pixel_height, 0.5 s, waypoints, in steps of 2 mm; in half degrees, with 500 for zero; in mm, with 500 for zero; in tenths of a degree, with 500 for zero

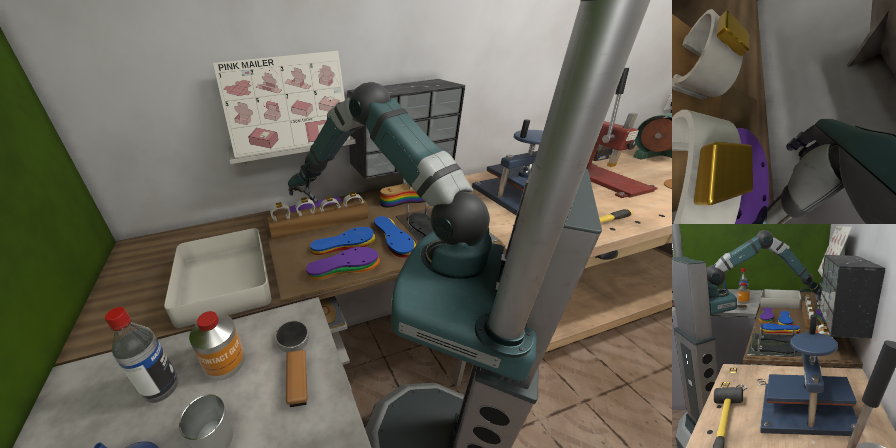R -171 590 1138, 13 93 35, -87 -6 50, 71, tips 15 -12 123, 15 105 124, 6 44 74. Base. Camera 1581, -3 54 84, 100 6 0

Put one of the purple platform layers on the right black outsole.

R303205473493501496499t500501500i500499500m500500500 B500500500
